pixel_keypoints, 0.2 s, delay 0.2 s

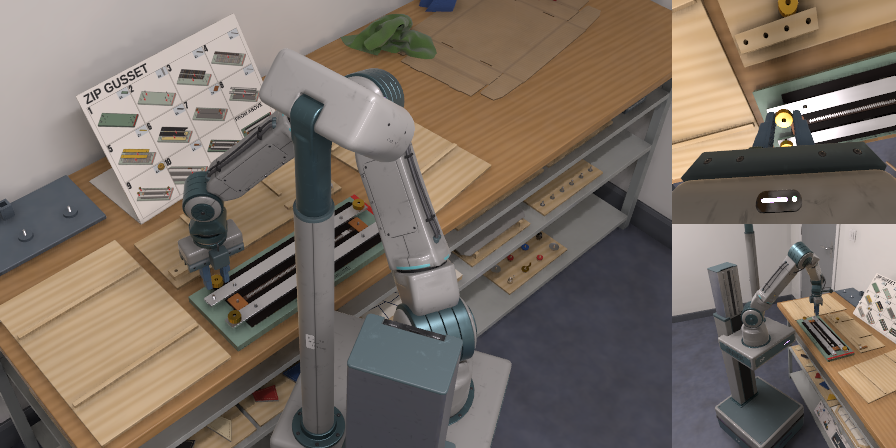R -230 105 1711, 0 68 73, 86 -37 35, 25. Base. Camera 1379, 0 -69 -72

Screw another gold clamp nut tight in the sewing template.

R371533500370603499385588500 B500500500
